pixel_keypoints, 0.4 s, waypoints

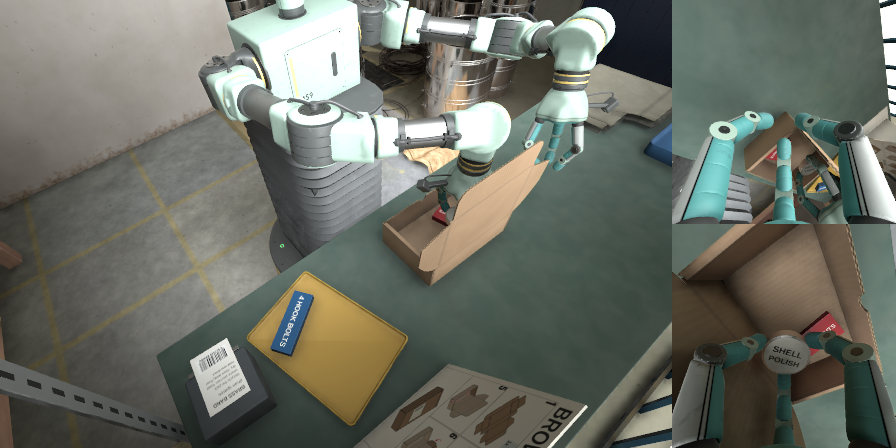R 270 -16 770, 10 61 78, 41 -74 53, 50, tips 0 -31 147, 30 18 147, -29 17 147. L 461 -138 763, 5 85 52, 43 45 -78, 29, tips 0 23 146, 20 -11 147, -20 -11 147. Base. Camera 1503, -10 -61 -78

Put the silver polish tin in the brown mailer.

R629447534616515536621488524t500509497i488493496m512493496 L725319500719408504700400497t500500500i500500500m500500499 B500500500
